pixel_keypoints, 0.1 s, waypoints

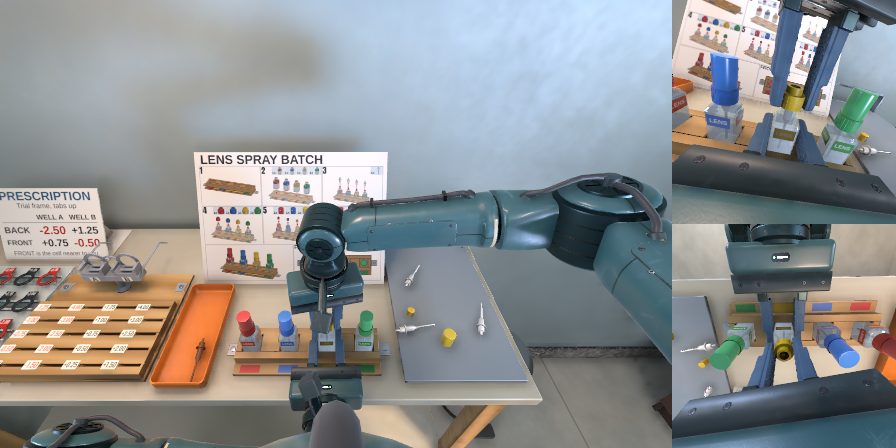R -17 172 519, 0 78 63, -98 13 -17, 24. L -17 205 550, -2 -58 82, 100 -1 1, 31. Base. Head 0 40. Camera 1361, 0 -76 -64

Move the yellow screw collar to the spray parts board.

R488575496499640497479646498 L489768498501664499479665499 B500500500 E495499
